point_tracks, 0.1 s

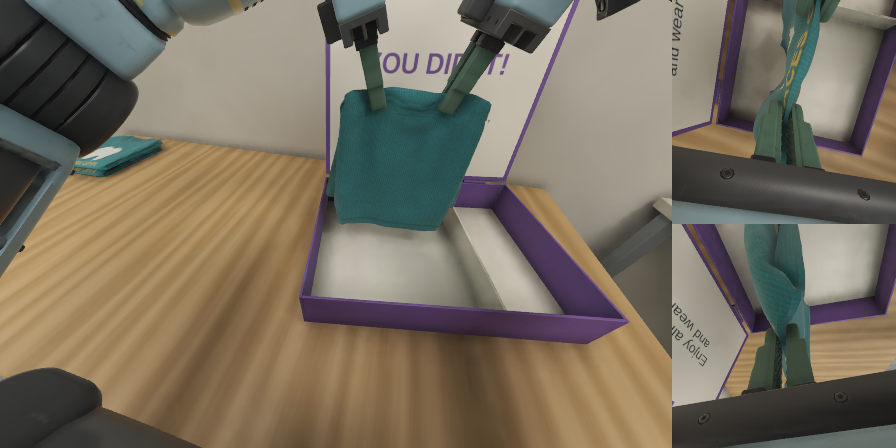R 154 -168 307, -30 62 72, -8 74 -67, 6. L 58 -178 314, 32 67 68, -7 73 -68, 7. Base. Head 15 42. Camera 360, 0 -74 -67
0: (528.1, -24.3, 0.220)
1: (445.0, 96.8, 0.316)
2: (449.8, 103.9, 0.298)
10: (354.0, -24.4, 0.233)
11: (376.8, 99.7, 0.305)
12: (375.8, 93.2, 0.323)
base: (0.000, 0.000, 0.000)
head: (0.260, 0.732)

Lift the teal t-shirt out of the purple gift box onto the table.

0: (547.5, -42.6, 0.199)
1: (452.2, 93.1, 0.294)
2: (457.6, 100.2, 0.277)
10: (354.3, -42.5, 0.211)
11: (378.6, 95.4, 0.284)
12: (377.5, 88.9, 0.302)
